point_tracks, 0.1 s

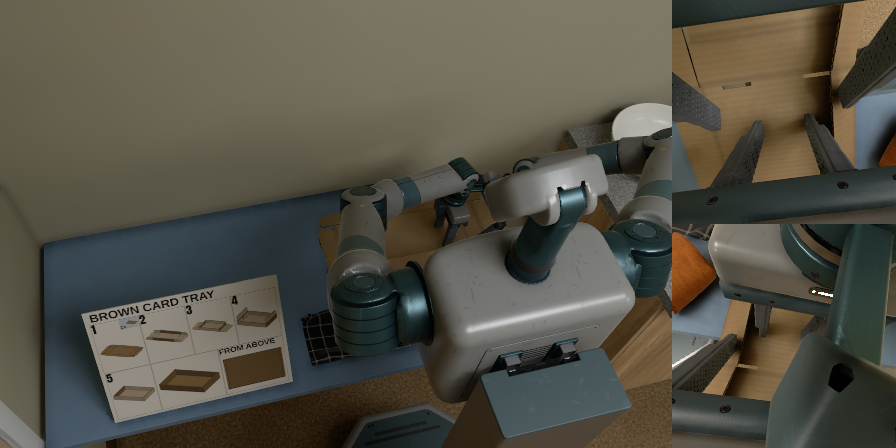R 341 2 1848, -59 52 62, -25 -84 47, 128. L 300 26 1871, -4 57 82, 25 80 -55, 56. Base. Camera 1550, 4 -57 -82
0: (489.6, 200.0, 1.774)
1: (467.1, 246.6, 1.813)
2: (449.1, 201.4, 1.884)
10: (449.8, 207.1, 1.772)
11: (446.7, 243.4, 1.850)
12: (437.6, 221.5, 1.892)
base: (0.000, 0.000, 0.000)

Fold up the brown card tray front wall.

0: (487.8, 203.5, 1.791)
1: (464.8, 248.6, 1.836)
2: (447.9, 202.7, 1.901)
10: (448.5, 210.4, 1.783)
11: (445.6, 246.4, 1.861)
12: (436.6, 224.5, 1.902)
